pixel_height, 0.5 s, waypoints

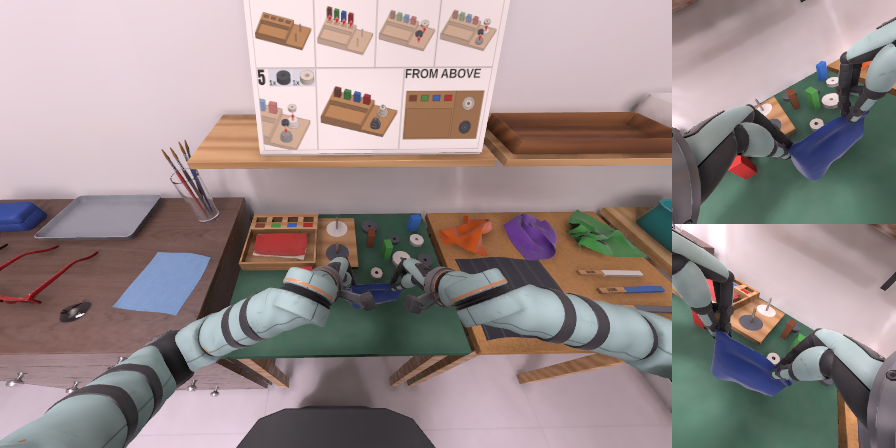R 129 462 227, -34 94 0, -1 0 100, 0, tips 13 37 105, 13 49 106, 6 37 55. L 35 461 231, 38 93 0, 1 0 -100, 0, tips 4 -38 104, 16 -37 104, 5 -39 53. Base. Head 0 37. Camera 568, 0 75 67, 100 0 0

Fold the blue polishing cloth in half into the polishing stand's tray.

R366285106500501500500t500509497i501493498m500500499 L324283106501499500500t510485496i501511494m500502500 B500500500
